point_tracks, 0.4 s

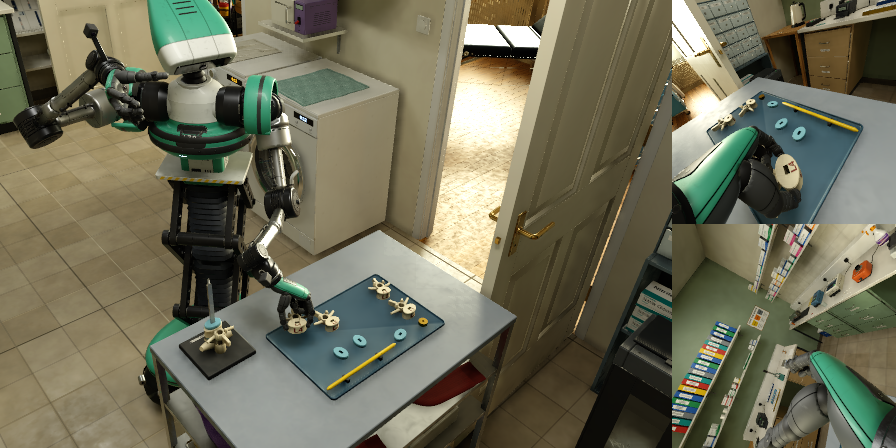R -398 -284 1261, 95 13 -30, -30 71 -64, 96, tips 15 -12 123, 21 106 124, 4 106 125, -13 107 122, -28 104 102. L -102 267 1575, 4 96 26, -97 9 -21, 28, tips 15 -16 124, 15 -73 125, 6 -44 65, -10 -41 58, -21 -41 53. Base. Camera 1190, 5 -83 -56
0: (102.1, 86.1, 1.297)
1: (161.9, 74.9, 1.298)
2: (134.6, 105.6, 1.224)
3: (0.015, -0.012, 0.123)
4: (0.021, 0.106, 0.124)
5: (0.004, 0.106, 0.125)
6: (-0.013, 0.107, 0.122)
7: (-0.028, 0.104, 0.102)
10: (294.5, 281.0, 1.543)
11: (288.0, 324.4, 1.570)
12: (305.7, 322.1, 1.580)
13: (0.015, -0.016, 0.124)
14: (0.015, -0.073, 0.125)
15: (0.006, -0.044, 0.065)
16: (-0.010, -0.041, 0.058)
17: (-0.021, -0.041, 0.053)
base: (0.000, 0.000, 0.000)

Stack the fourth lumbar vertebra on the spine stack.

0: (102.2, 86.0, 1.297)
1: (162.1, 74.8, 1.298)
2: (134.7, 105.5, 1.224)
10: (288.7, 272.7, 1.518)
11: (278.1, 314.5, 1.551)
12: (290.1, 316.8, 1.546)
13: (0.017, -0.036, 0.120)
14: (0.018, -0.053, 0.120)
15: (0.007, -0.044, 0.063)
16: (-0.010, -0.042, 0.057)
17: (-0.022, -0.042, 0.051)
